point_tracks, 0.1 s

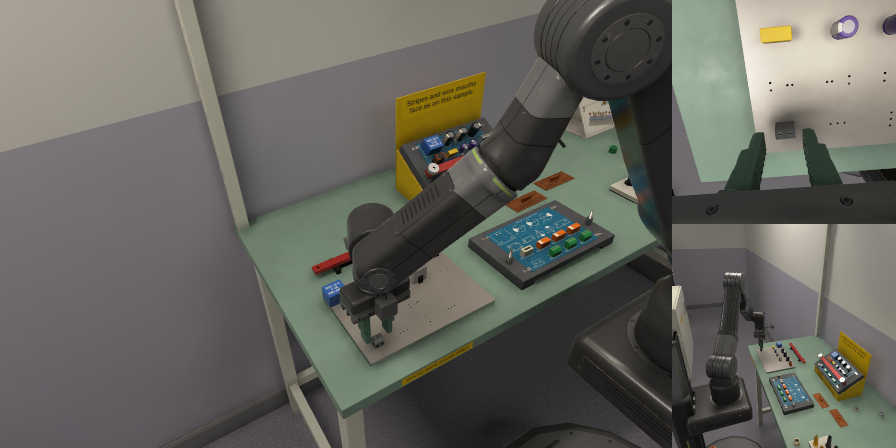R 73 190 811, 8 79 61, 88 -34 33, 34. Base. Camera 693, -8 -79 -61
0: (374.1, 281.8, 0.738)
1: (363.0, 335.3, 0.803)
2: (388.5, 322.8, 0.820)
base: (0.000, 0.000, 0.000)

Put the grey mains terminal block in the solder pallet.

0: (374.1, 283.8, 0.742)
1: (363.0, 336.9, 0.806)
2: (388.4, 324.4, 0.824)
